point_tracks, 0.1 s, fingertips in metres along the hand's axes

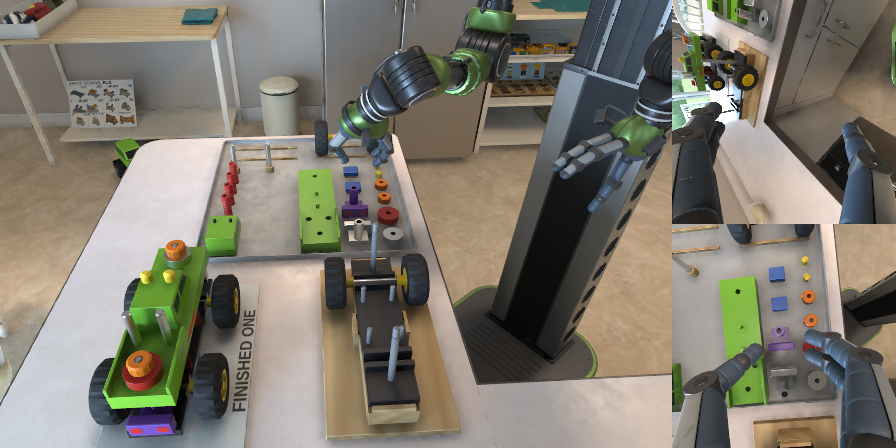R 50 -136 965, 0 43 90, 100 -5 3, 46, tips 0 -32 145, 12 30 147, -12 31 147. L 424 -64 823, -65 70 28, 68 39 62, 126, tips 0 75 145, 12 -74 147, -12 -74 147. Base. Camera 1567, 0 -78 -63
0: (363.1, 118.6, 0.857)
1: (343.6, 156.7, 0.964)
2: (375.9, 155.3, 0.966)
3 thumb: (0.000, -0.032, 0.145)
4 index: (0.012, 0.030, 0.147)
5 middle: (-0.012, 0.031, 0.147)
10: (637.6, 133.6, 0.789)
11: (594.7, 203.8, 0.867)
12: (563.6, 166.5, 0.778)
13 thumb: (0.000, 0.075, 0.145)
14 index: (0.012, -0.074, 0.147)
15 middle: (-0.012, -0.074, 0.147)
base: (0.000, 0.000, 0.000)

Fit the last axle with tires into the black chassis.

0: (368.5, 114.7, 0.908)
1: (348.9, 145.8, 1.020)
2: (379.5, 144.6, 1.022)
10: (637.5, 133.5, 0.789)
11: (594.7, 203.7, 0.867)
12: (563.6, 166.4, 0.778)
